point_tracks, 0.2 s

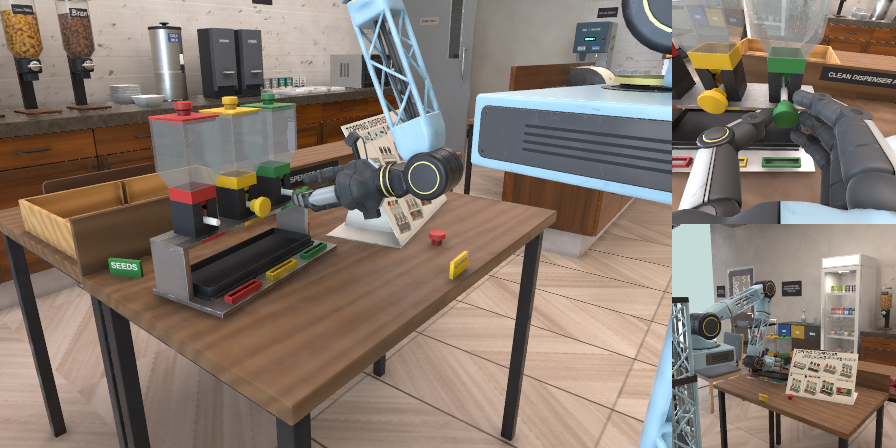R -54 -59 991, -79 10 60, 55 -29 78, 32, tips 0 -26 176, 30 20 177, 0 29 179, -30 22 177. Base. Camera 409, -1 -94 -33
0: (357.0, 185.6, 0.919)
1: (301.2, 197.3, 0.970)
2: (316.3, 191.3, 1.011)
3: (0.000, -0.026, 0.176)
4: (0.030, 0.020, 0.177)
5: (0.000, 0.029, 0.179)
6: (-0.030, 0.022, 0.177)
base: (0.000, 0.000, 0.000)

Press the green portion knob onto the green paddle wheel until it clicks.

0: (352.8, 184.9, 0.922)
1: (299.7, 195.9, 0.980)
2: (310.7, 191.6, 1.009)
3: (0.000, -0.021, 0.174)
5: (0.000, 0.022, 0.177)
